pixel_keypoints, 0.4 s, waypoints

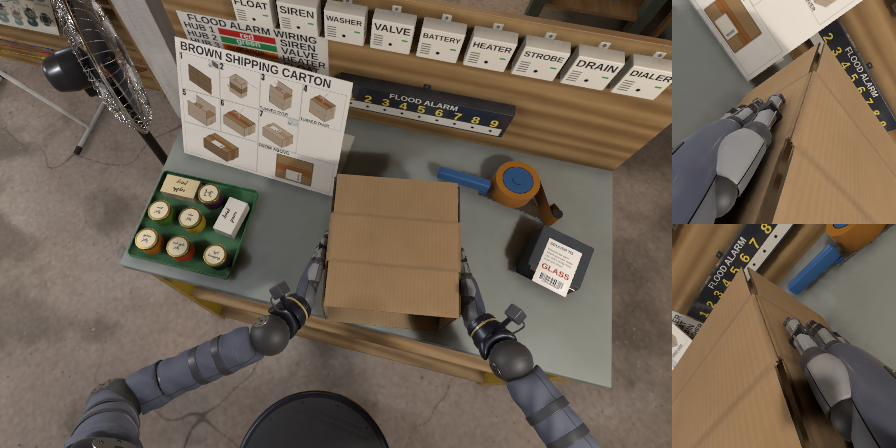R 188 106 879, -88 -34 32, 47 -59 66, 33, tips 55 105 73, 27 147 92, 4 158 96, -17 149 92, -40 125 82. L 35 91 888, 96 -17 24, 29 67 -69, 32, tips 56 -104 74, 26 -146 94, 4 -157 98, -18 -147 95, -40 -123 85. Base. Camera 992, -1 -37 -93

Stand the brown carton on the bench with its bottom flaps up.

R648601467584580468590558468t501499502i501495506m501494507r500495506l500499502 L463569470525568468518546468t500501500i500504505m499504504r500502501l500500500 B500500500
